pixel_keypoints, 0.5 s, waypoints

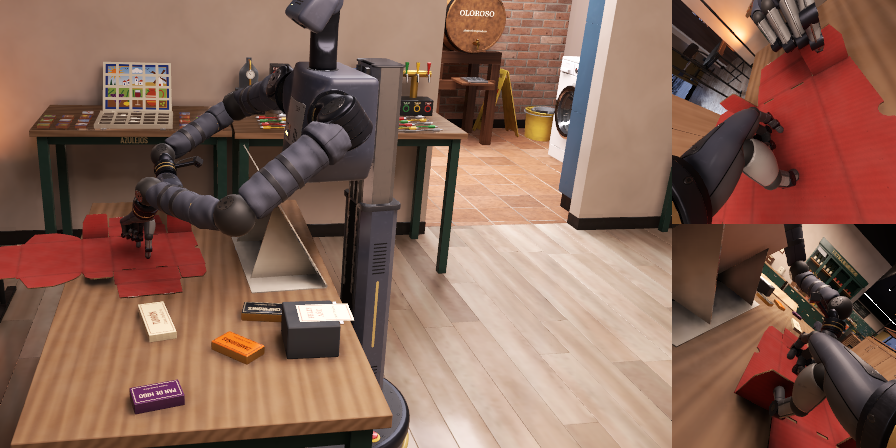R -454 -22 2091, 10 99 -6, 32 -9 -94, 30, tips 16 16 107, 16 78 108, 6 44 75, -10 40 66, -21 39 60. L -519 67 1973, -5 94 34, 56 31 -77, 43, tips 12 -9 124, 15 -90 124, 6 -44 74, -10 -40 66, -21 -39 59. Base. Camera 790, 5 -94 -35

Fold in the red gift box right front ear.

R340447482343510484345511488t499501500i499500500m500500500r500500501l500500500 L307481501313548503306538500t501498500i501500500m500500500r500500500l500500500 B500500500
